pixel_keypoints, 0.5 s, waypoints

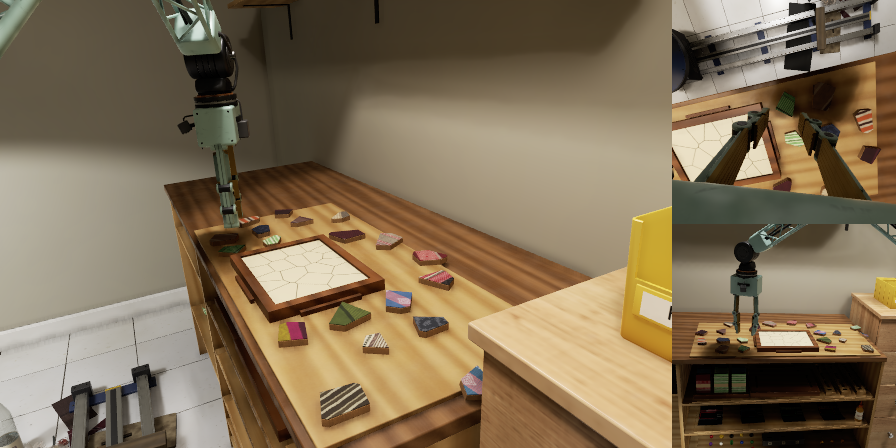R -238 -27 1079, 7 94 33, -8 -33 94, 60. Base. Camera 1230, -7 -94 -33

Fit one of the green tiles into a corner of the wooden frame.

R391446521396528521400511519
